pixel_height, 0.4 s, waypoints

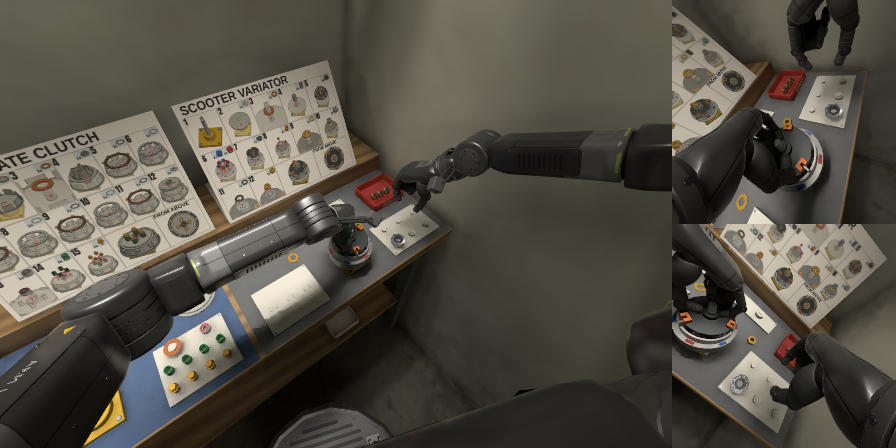R 177 533 514, 0 100 0, -71 0 70, 23, tips 15 21 124, 15 73 125, 6 44 74, -10 40 66, -21 39 60. L 35 581 436, 23 97 -3, -16 1 -99, 11, tips 17 -29 106, 18 -65 108, 6 -46 62, -10 -43 56, -22 -42 51. Base. Head -15 50. Camera 665, 0 77 64, 100 0 0

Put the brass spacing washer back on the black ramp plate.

R407201132500500500499t500500500i499499500m500500500r500500500l500500500 L350240076500500500489t501490495i502510495m500500500r500501500l501501501 B500500500 E500500
